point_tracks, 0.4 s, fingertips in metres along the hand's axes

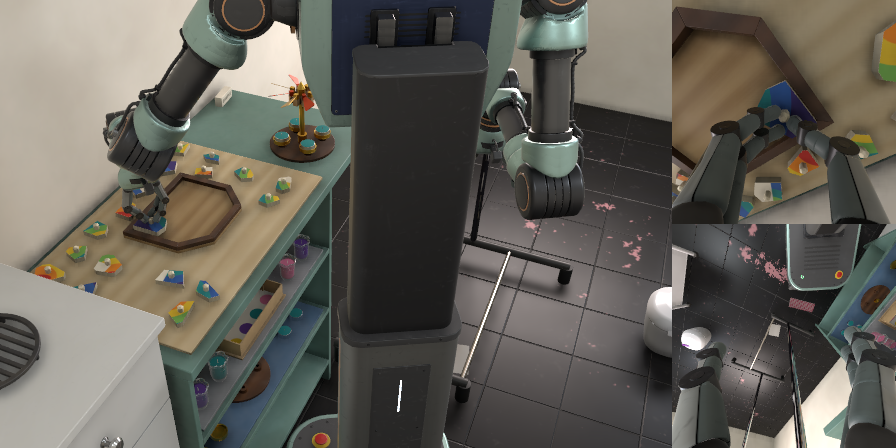R 315 -87 1675, -1 78 63, -99 6 -9, 126, tips 0 -75 146, 12 74 147, -12 74 147. L -423 -20 1761, 6 78 63, -89 32 -32, 3, tips 0 11 145, 12 -11 147, -12 -6 146. Base. Camera 1955, 1 -78 -63
0: (488.2, 135.3, 1.600)
1: (513.9, 180.7, 1.681)
2: (447.6, 184.3, 1.669)
3 thumb: (0.000, -0.075, 0.146)
4 index: (0.012, 0.074, 0.147)
5 middle: (-0.012, 0.074, 0.147)
10: (136.9, 170.7, 1.685)
11: (143.4, 215.8, 1.757)
12: (153.2, 212.5, 1.764)
13 thumb: (0.000, 0.011, 0.145)
14 index: (0.012, -0.011, 0.147)
15 middle: (-0.012, -0.006, 0.146)
base: (0.000, 0.000, 0.000)

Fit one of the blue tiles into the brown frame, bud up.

0: (488.3, 135.4, 1.600)
1: (513.8, 180.7, 1.682)
2: (447.6, 184.3, 1.669)
10: (136.5, 174.3, 1.690)
11: (143.7, 218.8, 1.762)
12: (152.2, 216.0, 1.769)
13 thumb: (0.000, 0.008, 0.144)
14 index: (0.012, -0.007, 0.146)
